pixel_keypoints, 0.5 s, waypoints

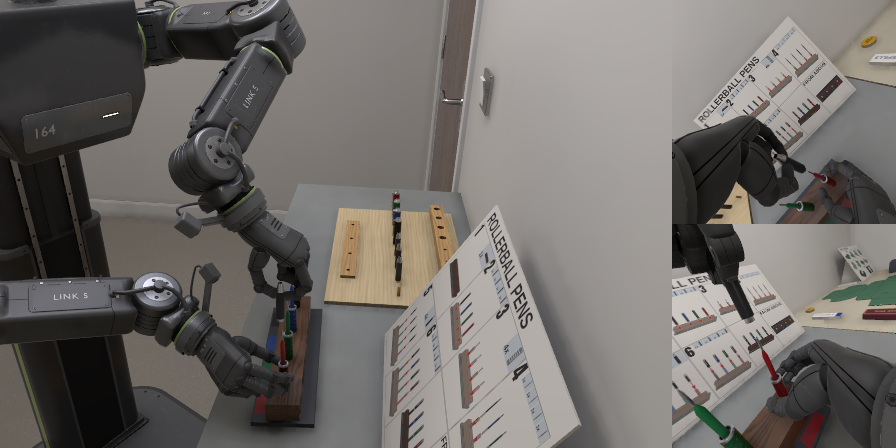R -77 207 775, 79 35 50, 33 45 -83, 26, tips 13 20 105, 20 58 106, 5 59 105, -9 34 55, -18 32 50. L -69 98 720, -2 89 46, -98 -11 16, 2, tips 14 -27 90, 16 -47 92, 6 -38 53, -8 -36 47, -18 -35 43. Base. Camera 616, 2 -89 -46

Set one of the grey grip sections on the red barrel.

R368685501442705494448730505t500505500i500494500m500495500r500500501l500500500 L443489499439609499452611500t500495498i500505498r500500500l500500500 B500500500
